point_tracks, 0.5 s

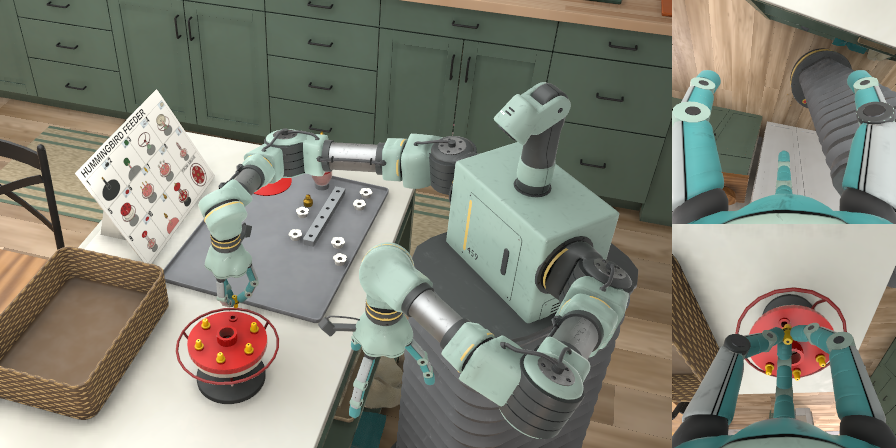R -219 155 1693, -1 77 63, 66 48 -58, 7, tips 0 -8 146, 14 9 145, -8 5 146. L 74 255 1340, -1 78 63, -47 -56 69, 142, tips 0 82 147, 71 -41 147, -71 -41 147. Base. Camera 1362, 1 -78 -63
0: (226.8, 254.0, 1.617)
1: (227.6, 293.0, 1.701)
2: (235.0, 299.8, 1.685)
3: (0.000, -0.008, 0.146)
4: (0.014, 0.009, 0.145)
5: (-0.008, 0.005, 0.146)
10: (382.5, 325.2, 1.265)
11: (355.6, 343.4, 1.396)
12: (404.8, 409.9, 1.285)
13: (0.000, 0.082, 0.147)
14: (0.071, -0.041, 0.147)
15: (-0.071, -0.041, 0.147)
base: (0.000, 0.000, 0.000)

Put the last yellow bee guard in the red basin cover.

0: (226.0, 261.7, 1.621)
1: (227.4, 301.3, 1.703)
2: (232.9, 306.4, 1.691)
3: (-0.001, -0.003, 0.144)
4: (0.009, 0.006, 0.142)
5: (-0.002, 0.002, 0.143)
10: (382.8, 324.5, 1.266)
11: (355.8, 342.8, 1.397)
12: (405.1, 409.3, 1.285)
